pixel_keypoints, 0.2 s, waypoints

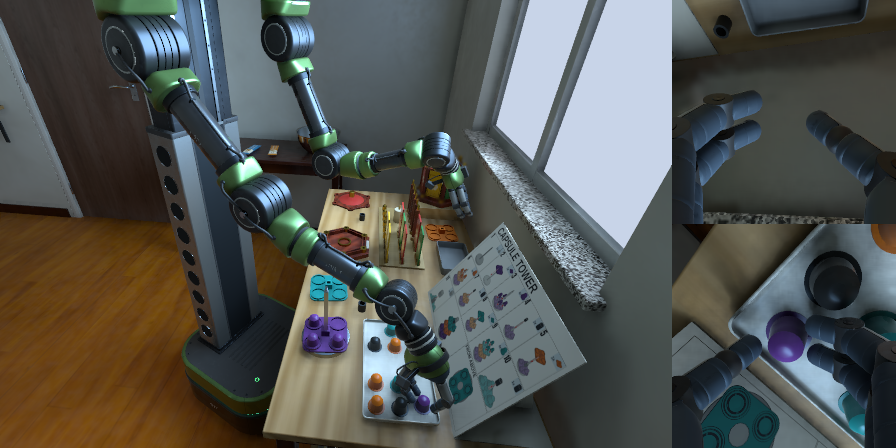R 185 369 727, 7 89 44, -72 -26 64, 31, tips 0 -24 145, 12 23 147, -12 23 147. L 397 -44 1057, 44 84 30, 38 -48 79, 31, tips 0 24 146, 12 -23 147, -12 -23 147. Base. Camera 722, 3 -85 -53

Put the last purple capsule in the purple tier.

R589698500596770502577751497t500502500i500498500m500497499 L615425500629471503627484496t500500500i500500500m500500500 B500500500
